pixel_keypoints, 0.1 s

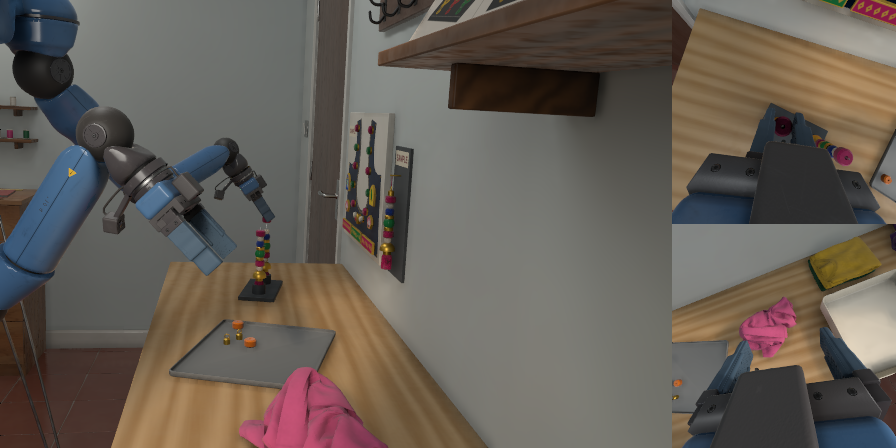R -166 42 908, 67 74 10, -3 16 -99, 94. L -199 -25 1898, 51 81 28, 25 17 -95, 25. Camera 515, 5 -99 -16

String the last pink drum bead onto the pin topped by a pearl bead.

R322449500 L409442501432494508431492495
